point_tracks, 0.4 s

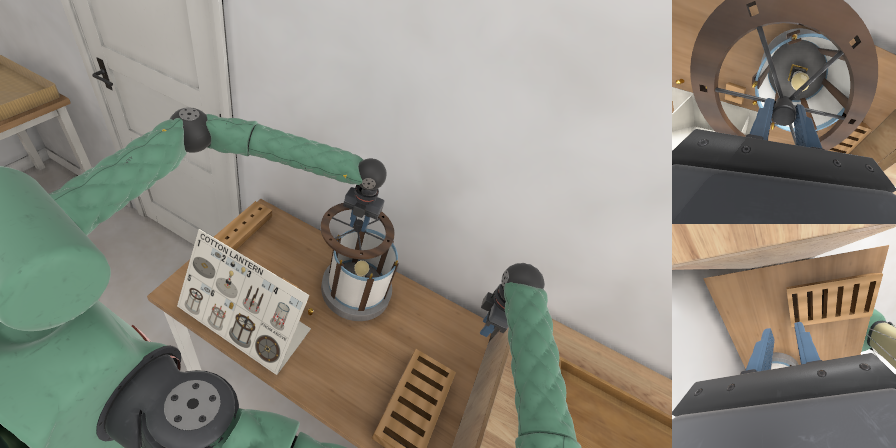R 405 275 1047, -11 68 73, -45 62 -65, 30. L 72 3 1236, -12 68 73, 90 38 -21, 29. Base. Camera 1981, 11 -68 -73
0: (505.1, 301.4, 0.960)
1: (487.6, 317.9, 1.063)
2: (483.9, 332.7, 1.031)
10: (364.2, 196.3, 1.149)
11: (364.6, 226.8, 1.231)
12: (350.6, 220.8, 1.241)
base: (0.000, 0.000, 0.000)

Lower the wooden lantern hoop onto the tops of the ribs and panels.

0: (505.2, 301.5, 0.960)
1: (487.7, 318.0, 1.063)
2: (484.1, 332.8, 1.031)
10: (375.9, 212.9, 1.161)
11: (374.8, 241.5, 1.244)
12: (362.5, 236.3, 1.253)
